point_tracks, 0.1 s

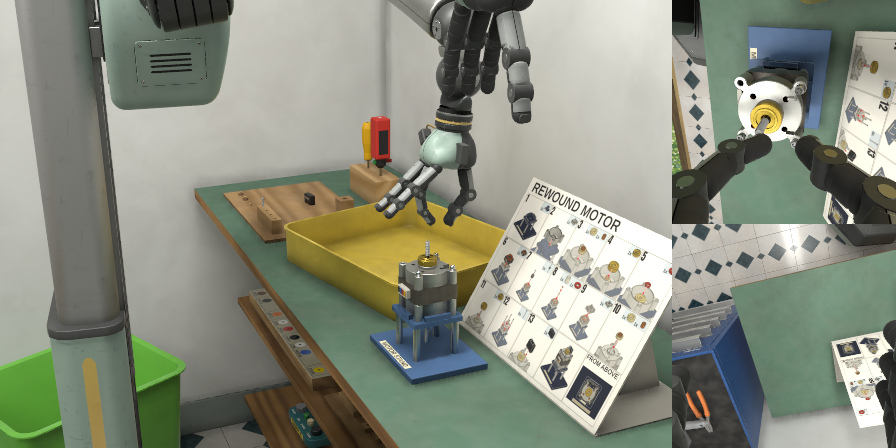R 162 -136 936, 3 94 33, -21 -32 93, 126, tips 0 -75 145, 23 74 147, 0 74 147, -23 74 147. L 174 -14 1504, -10 95 28, 94 0 34, 15, tips 0 17 145, 23 -100 132, 0 -16 147, -23 -102 129. Base. Camera 1528, -3 -95 -32
0: (495.6, -28.4, 0.897)
1: (520.0, 105.3, 0.868)
2: (467.4, 79.7, 1.003)
3: (0.000, -0.075, 0.145)
4: (0.023, 0.074, 0.147)
5: (0.000, 0.074, 0.147)
6: (-0.023, 0.074, 0.147)
10: (449.3, 144.0, 1.470)
11: (448.9, 214.7, 1.510)
12: (429.6, 214.5, 1.498)
13: (0.000, 0.017, 0.145)
14: (0.023, -0.100, 0.132)
15: (0.000, -0.016, 0.147)
16: (-0.023, -0.102, 0.129)
base: (0.000, 0.000, 0.000)

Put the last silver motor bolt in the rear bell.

0: (495.1, -28.7, 0.898)
1: (519.5, 104.6, 0.869)
2: (467.1, 79.5, 1.005)
10: (429.5, 139.3, 1.522)
11: (429.5, 207.7, 1.562)
12: (410.8, 207.5, 1.550)
14: (0.023, -0.103, 0.129)
